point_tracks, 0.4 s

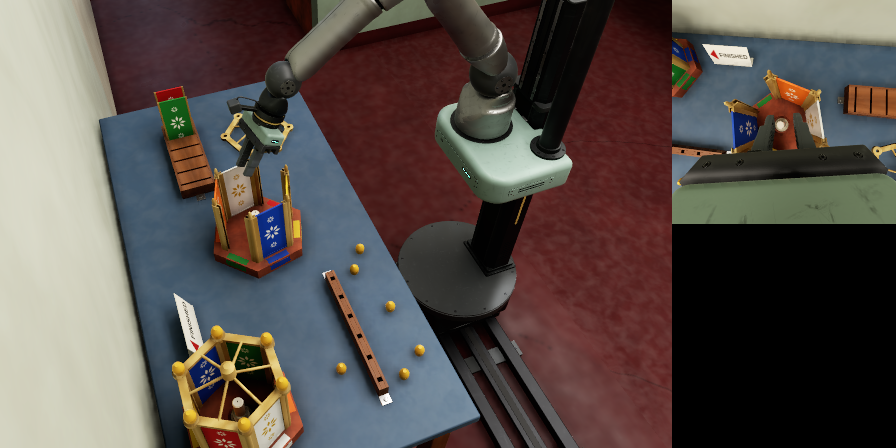R -206 -131 1365, -43 76 48, -53 -65 55, 26. Camera 1202, 0 -64 -76
0: (264.2, 120.7, 1.307)
1: (249.0, 171.5, 1.352)
2: (239.9, 159.4, 1.378)

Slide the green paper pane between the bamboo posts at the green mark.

0: (240.1, 96.5, 1.378)
1: (224.5, 144.7, 1.424)
2: (217.4, 133.3, 1.450)
